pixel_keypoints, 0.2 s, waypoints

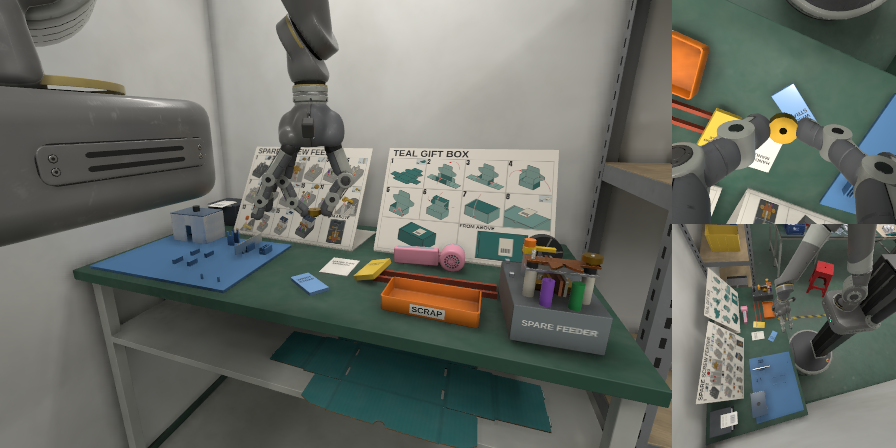R -40 -35 633, 2 96 27, -100 1 4, 19, tips 0 -23 176, 30 98 176, 0 19 178, -30 94 176. Base. Camera 1130, -1 -96 -27

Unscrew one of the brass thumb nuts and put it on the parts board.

R449370527458468525446469525t500511496i500500500m500485494r500500500 B500500500
